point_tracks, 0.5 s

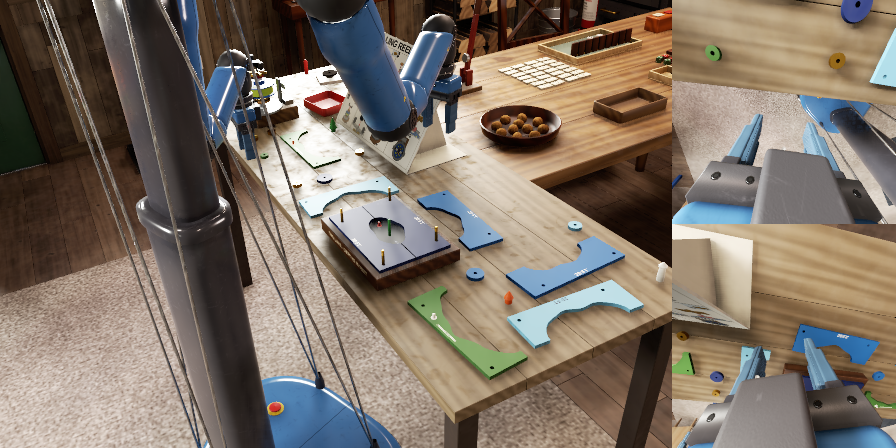R 248 -241 1555, 9 84 54, 72 32 -62, 56. L -228 -193 1672, 8 84 54, 37 48 -80, 59. Base. Camera 830, -8 -84 -54
0: (438.1, 75.2, 1.490)
1: (425.4, 119.5, 1.579)
2: (451.2, 126.7, 1.532)
10: (239.4, 105.0, 1.607)
11: (251.0, 154.3, 1.640)
12: (243.1, 142.5, 1.703)
base: (0.000, 0.000, 0.000)

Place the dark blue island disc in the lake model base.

0: (389.5, 85.1, 1.548)
1: (379.6, 127.2, 1.636)
2: (403.1, 134.5, 1.590)
10: (239.5, 105.1, 1.607)
11: (251.1, 154.4, 1.640)
12: (243.3, 142.6, 1.703)
